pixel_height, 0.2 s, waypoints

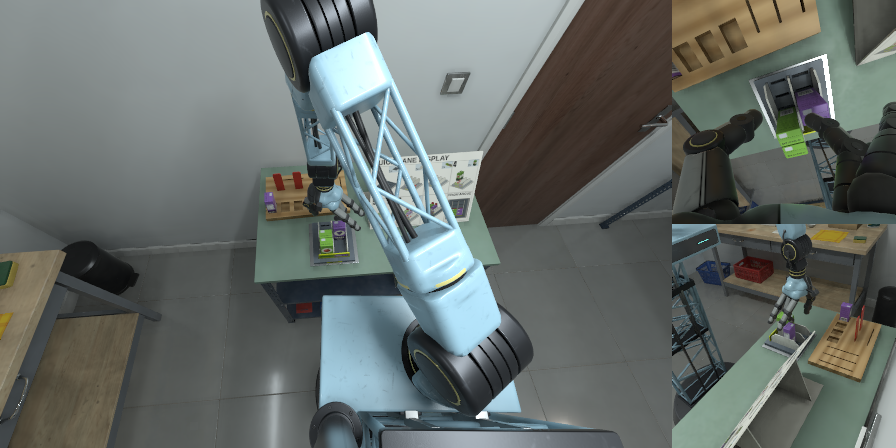R -36 910 554, 0 100 1, 96 0 -28, 58, tips 0 -42 176, 30 124 157, 0 39 178, -30 124 157. Base. Camera 1070, 0 87 49, 100 0 0

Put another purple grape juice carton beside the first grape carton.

R310206166500532500499t500500500i500500500m500500500r500500500 B500500500
